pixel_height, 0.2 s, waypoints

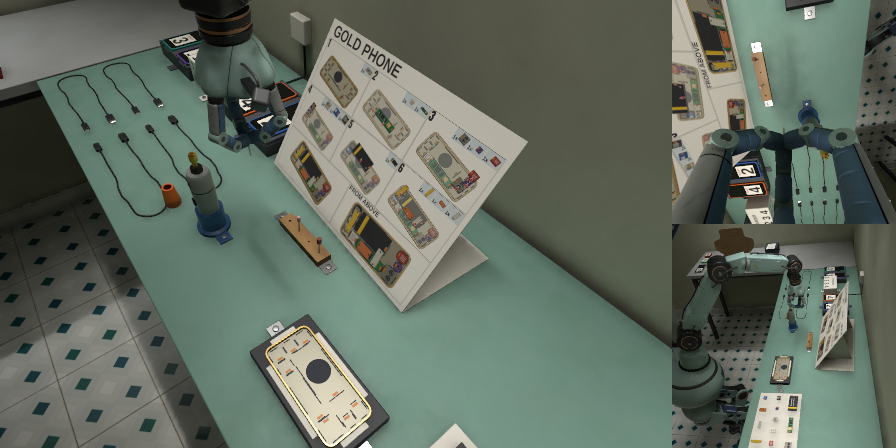R -120 353 466, 0 100 0, -100 0 3, 0, tips 0 -6 131, 7 2 132, -6 3 132. Base. Camera 561, 1 75 66, 100 -1 0

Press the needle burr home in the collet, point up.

R220136208500445501515t500516486i477488475m522488476 B500500500
